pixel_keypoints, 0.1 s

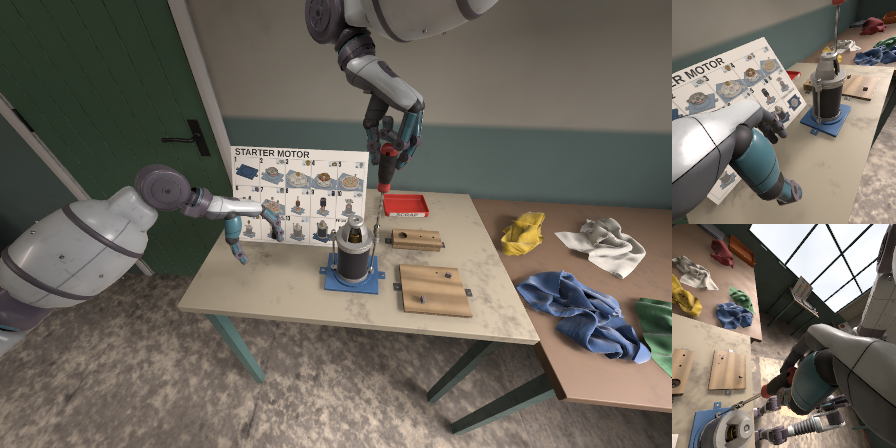R 101 -129 482, -3 86 51, 80 33 -51, 10, tips 16 38 152, 25 81 154, 9 55 79. L -197 56 647, 23 83 50, -66 52 -55, 84, tips 22 -6 153, 33 -110 155, 9 -110 154. Base. Camera 610, 0 -73 -69

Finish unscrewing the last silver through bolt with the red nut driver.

R555301507545404497556404516t510540483i506459481m500500501 L405471500406549497441513503t500500500i500500500m500500500 B500500500
